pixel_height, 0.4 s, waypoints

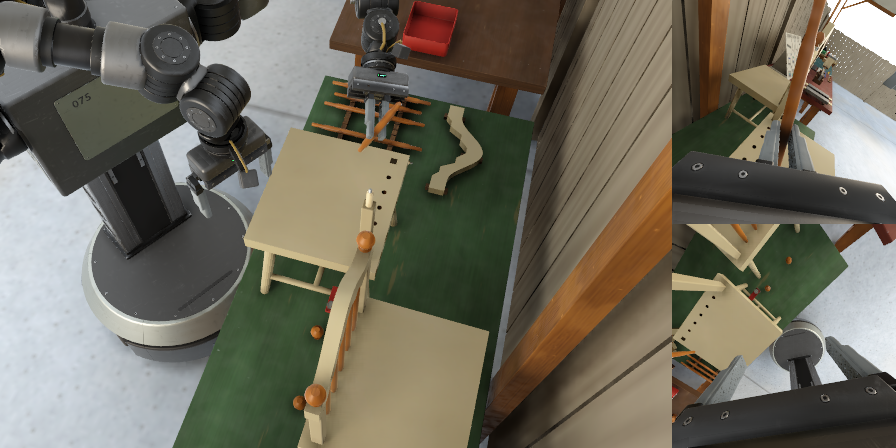R -155 841 565, 0 100 0, -75 0 -66, 110. L 84 944 764, -5 31 -95, -97 -23 -3, 13. Base. Camera 1375, 1 86 51, 100 -1 0

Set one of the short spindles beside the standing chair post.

L373189420468525483488 B500500500
